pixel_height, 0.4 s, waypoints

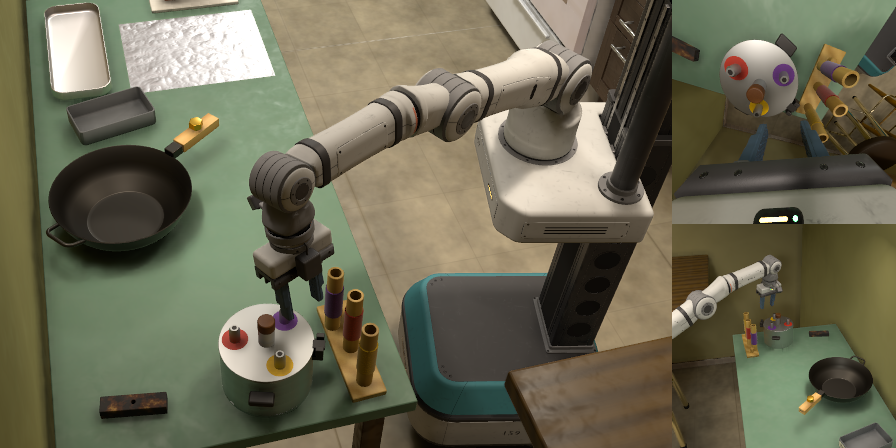R -3 1041 826, 14 98 -14, 76 -2 65, 46. Camera 1250, 3 72 69, 100 -5 0

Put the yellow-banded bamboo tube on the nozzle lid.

R330303209522454529500
